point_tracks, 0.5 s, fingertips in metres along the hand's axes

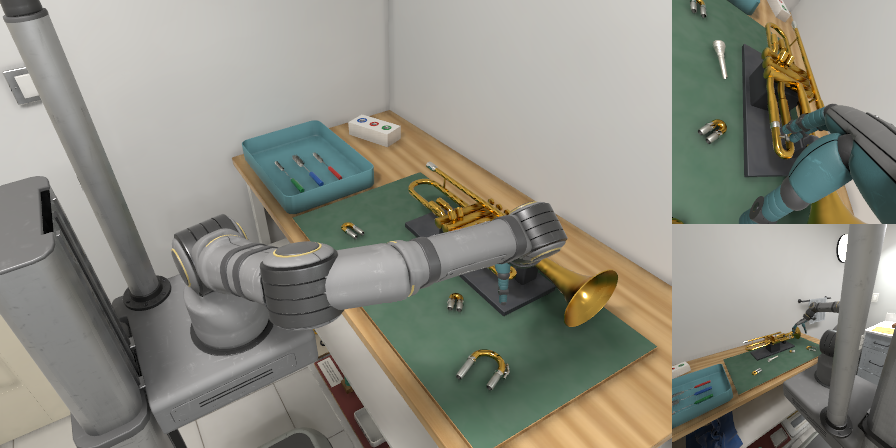R 282 92 835, 8 79 61, 19 -61 77, 81, tips 12 -10 103, 20 88 105, 6 88 105. Base. Camera 747, -8 -79 -60
0: (509.2, 221.4, 0.762)
1: (501.8, 298.3, 0.797)
2: (497.7, 257.3, 0.874)
3 thumb: (0.012, -0.010, 0.103)
4 index: (0.020, 0.088, 0.105)
5 middle: (0.006, 0.088, 0.105)
base: (0.000, 0.000, 0.000)

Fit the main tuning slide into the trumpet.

0: (499.3, 276.2, 0.741)
1: (514.9, 347.5, 0.780)
2: (466.7, 311.1, 0.847)
3 thumb: (0.012, -0.009, 0.104)
